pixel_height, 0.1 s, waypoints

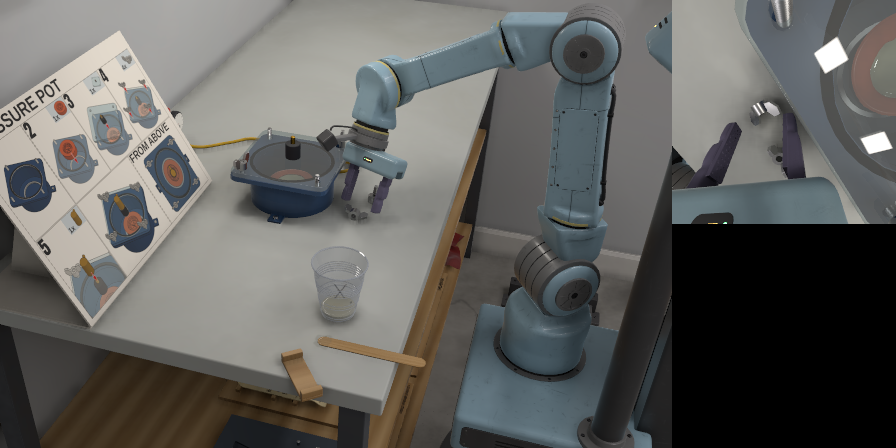R 45 703 1167, -27 91 -32, -79 -2 61, 51. Camera 732, 2 55 84, 100 -3 0

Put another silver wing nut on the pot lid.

R351182048500499499500
